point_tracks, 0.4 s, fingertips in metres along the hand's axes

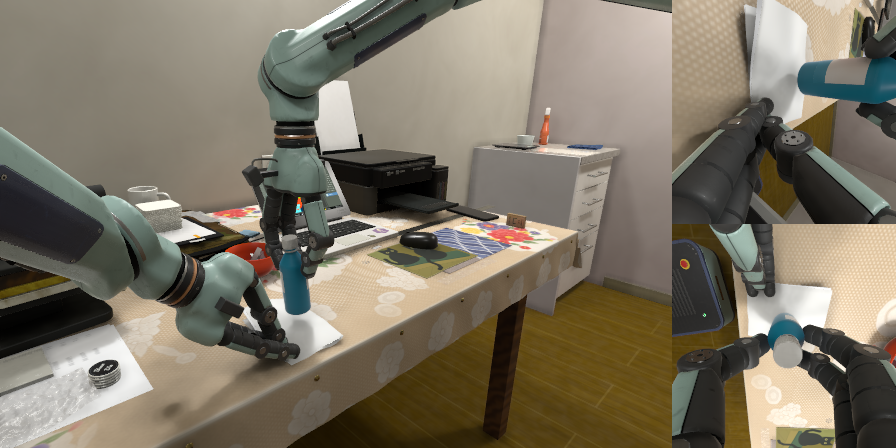R -59 56 640, 0 96 28, -63 -22 74, 28, tips 0 -26 176, 15 29 179, -15 19 176. L -75 153 597, 55 47 69, 47 -86 20, 0, tips 0 -24 175, 15 -22 191, -15 -22 191. Camera 362, 1 -96 -29
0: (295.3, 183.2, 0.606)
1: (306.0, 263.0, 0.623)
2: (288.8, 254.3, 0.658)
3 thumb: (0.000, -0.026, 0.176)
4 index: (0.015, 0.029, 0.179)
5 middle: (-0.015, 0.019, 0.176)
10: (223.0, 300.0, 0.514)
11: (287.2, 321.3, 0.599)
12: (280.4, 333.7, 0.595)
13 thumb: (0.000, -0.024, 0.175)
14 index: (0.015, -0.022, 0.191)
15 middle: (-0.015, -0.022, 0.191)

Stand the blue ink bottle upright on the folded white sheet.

0: (277.0, 207.2, 0.604)
1: (285.1, 285.0, 0.626)
2: (273.8, 277.9, 0.650)
3 thumb: (0.000, -0.016, 0.173)
4 index: (0.015, 0.016, 0.175)
5 middle: (-0.015, 0.016, 0.175)
10: (222.9, 301.0, 0.514)
11: (287.0, 322.4, 0.599)
12: (280.2, 334.8, 0.595)
13 thumb: (0.000, -0.041, 0.164)
14 index: (0.015, -0.002, 0.186)
15 middle: (-0.015, -0.003, 0.187)
